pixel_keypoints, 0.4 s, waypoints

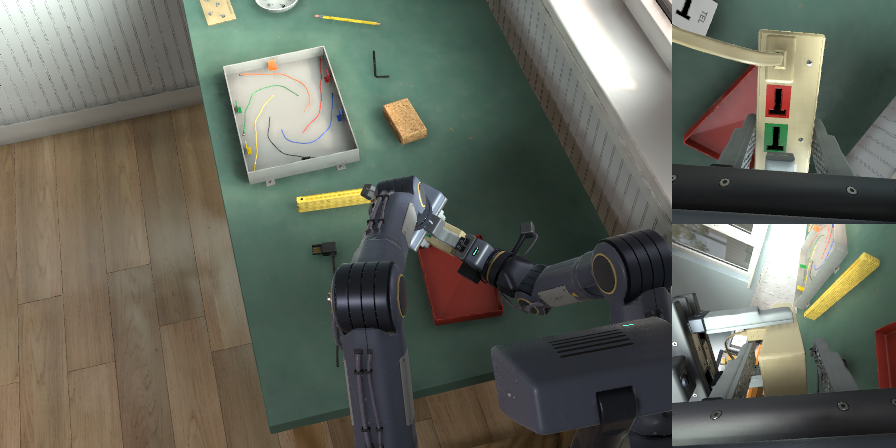R 191 20 1700, -74 -42 53, 43 30 85, 55. L 179 10 1708, 33 24 91, 52 -85 4, 47. Camera 1533, -6 -60 -80

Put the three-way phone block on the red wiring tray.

R724613453 L580483500602489500586527500
